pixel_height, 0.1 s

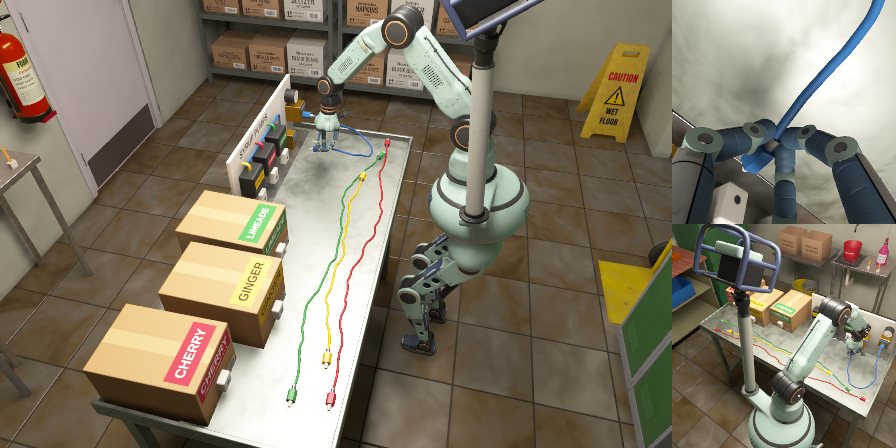R -46 1081 1545, -10 99 -9, 19 -7 -98, 4, tips 0 -16 145, 2 4 145, -8 6 143. Base. Camera 1154, 0 69 72, 100 0 0

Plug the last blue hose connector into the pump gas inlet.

R319144065500519500505t500519490i478485481m518489487 B500500500
